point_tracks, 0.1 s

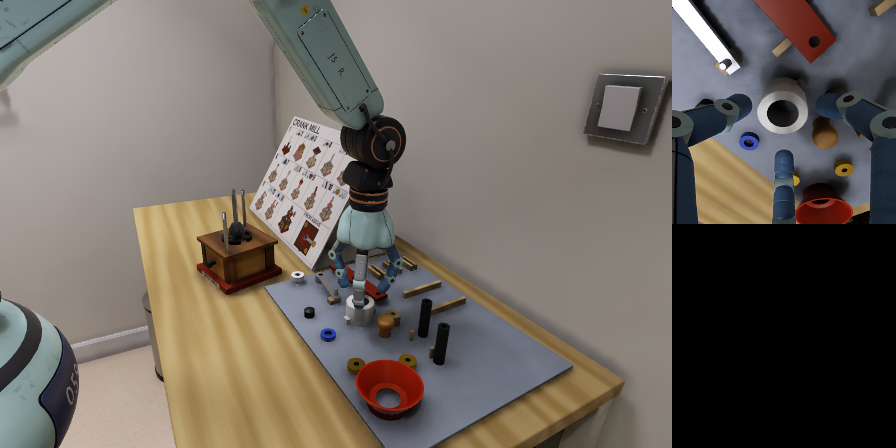R 44 109 676, -3 92 39, 76 27 -59, 58, tips 0 -37 147, 32 18 147, -32 19 147. Base. Camera 428, 3 -92 -39
0: (365.6, 222.3, 0.630)
1: (343.2, 279.6, 0.699)
2: (380.3, 296.7, 0.654)
3: (0.000, -0.037, 0.147)
4: (0.032, 0.018, 0.147)
5: (-0.032, 0.019, 0.147)
base: (0.000, 0.000, 0.000)

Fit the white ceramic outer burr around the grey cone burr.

0: (364.7, 226.3, 0.633)
1: (342.5, 283.1, 0.702)
2: (379.4, 300.2, 0.657)
4: (0.032, 0.019, 0.146)
